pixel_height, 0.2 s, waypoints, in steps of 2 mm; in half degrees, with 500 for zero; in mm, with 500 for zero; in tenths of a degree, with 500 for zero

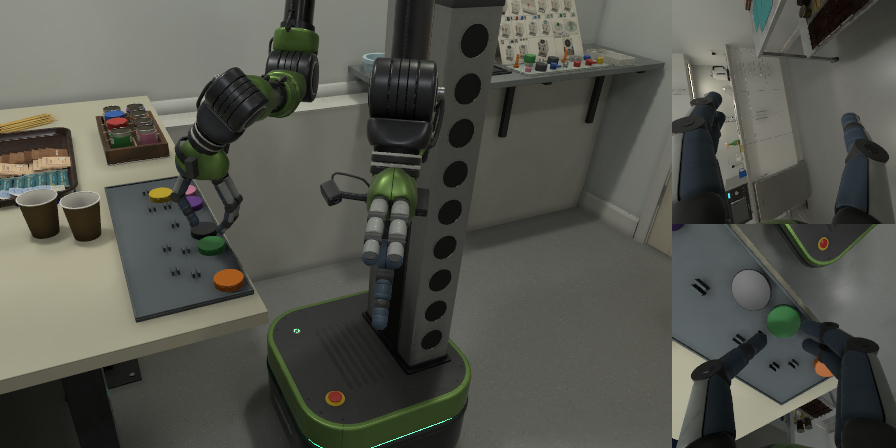R -211 490 862, 1 100 1, 97 -1 -23, 38, tips 0 -28 145, 12 27 147, -12 28 147. L 58 354 486, -14 46 -88, 7 89 45, 126, tips 0 75 145, 12 -74 147, -12 -74 147. Base. Camera 1306, 1 50 87, 100 -3 0

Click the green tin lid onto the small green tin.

R208222406500500500501t500499501i500500500m500500500 L381287476 B500500500
